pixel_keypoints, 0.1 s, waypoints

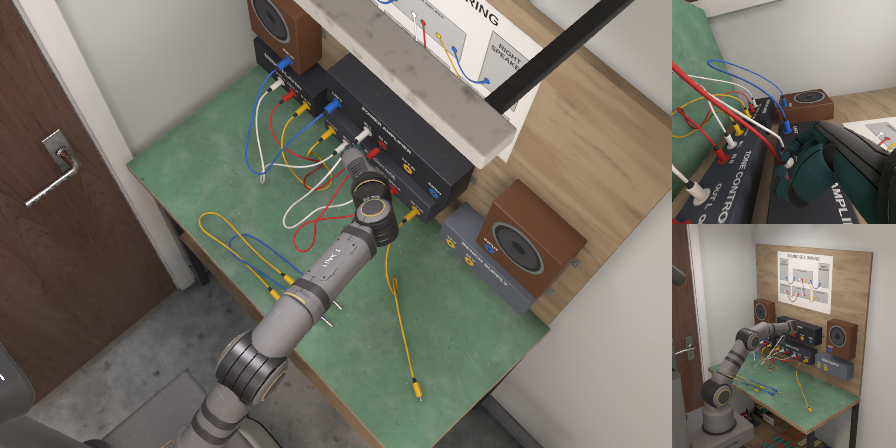R 55 -121 1510, 31 -20 93, -57 -82 1, 0, tips 13 31 91, 16 45 93, 5 38 52. Base. Camera 1593, 0 -39 -92

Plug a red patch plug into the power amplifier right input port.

R510413501532406501526393501t502510495i502490494m500499501 B500499500
